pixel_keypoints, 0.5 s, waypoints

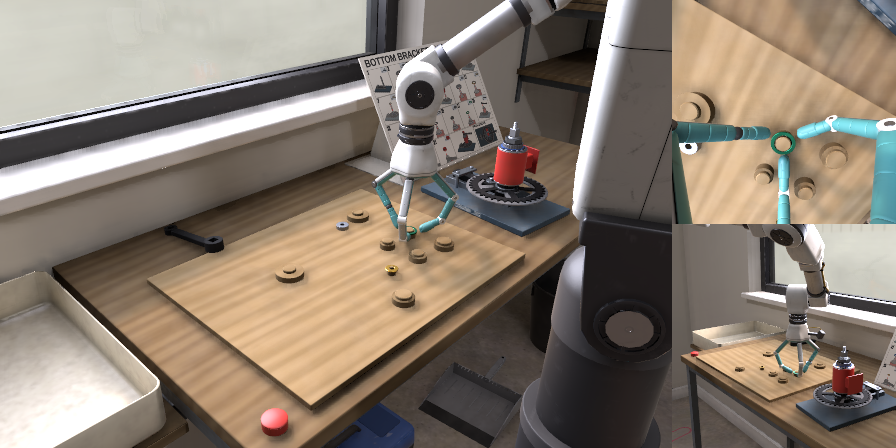R 137 35 1096, -1 89 46, 68 34 -65, 39, tips 0 -26 167, 23 13 167, -23 13 168. Base. Camera 532, 0 -89 -46

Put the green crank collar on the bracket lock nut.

R575439500564522492578531507t500509500i493496500m508496500 B500500500
